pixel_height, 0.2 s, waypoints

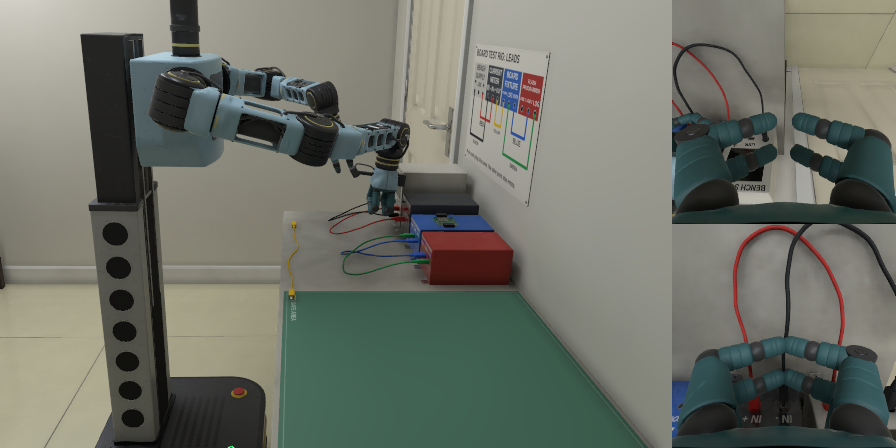R 121 472 1431, -12 99 -1, -7 0 100, 0, tips 19 -4 109, 19 6 109, -19 5 108, -19 -6 108. L 40 395 1592, 33 94 -1, -6 3 100, 12, tips 19 15 109, 19 -14 109, -19 -14 109, -19 14 109. Base. Camera 509, 1 33 95, 100 -3 0

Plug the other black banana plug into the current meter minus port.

R379216037500500499500t500513488i500480480m500483483r500517483 L345172113500500500501t500500500i500501500m500499500r500500500 B500501500
